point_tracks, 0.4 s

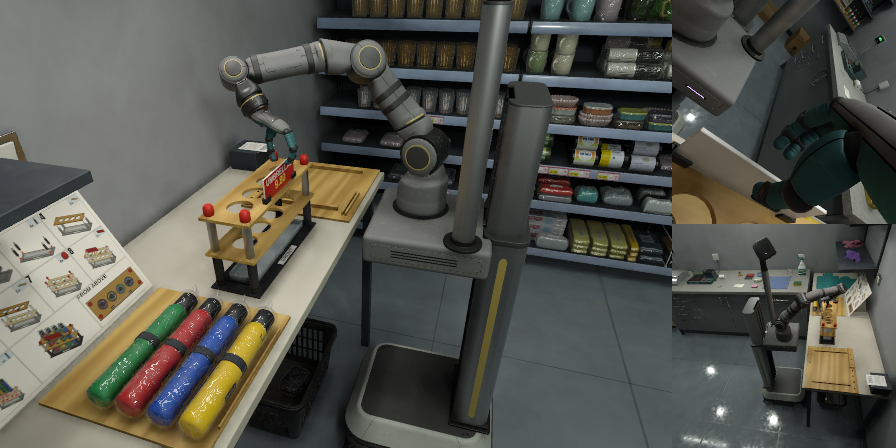R -128 -156 1061, 4 91 41, 85 19 -49, 35, tips 13 16 104, 18 63 105, 3 63 105. Base. Camera 1524, -2 -86 -51
0: (275.8, 105.2, 1.011)
1: (271.5, 155.7, 1.074)
2: (289.8, 158.3, 1.047)
3: (0.013, 0.016, 0.104)
4: (0.018, 0.063, 0.105)
5: (0.003, 0.063, 0.105)
base: (0.000, 0.000, 0.000)

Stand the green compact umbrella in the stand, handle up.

0: (275.3, 90.6, 0.981)
1: (272.9, 140.2, 1.059)
2: (283.9, 146.8, 1.020)
3: (0.013, 0.016, 0.105)
4: (0.017, 0.063, 0.105)
